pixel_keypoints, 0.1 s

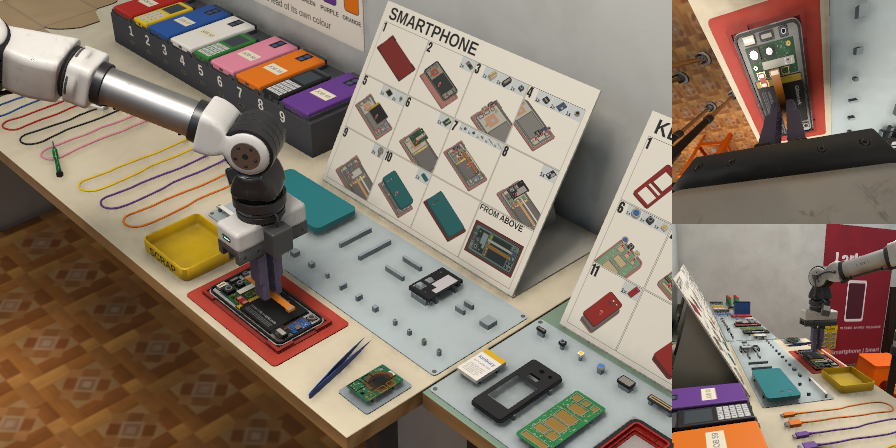R -91 84 1506, 5 83 56, 77 -39 51, 9. Camera 949, -5 -83 -56

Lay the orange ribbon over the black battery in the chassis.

R426496502428611503439601500
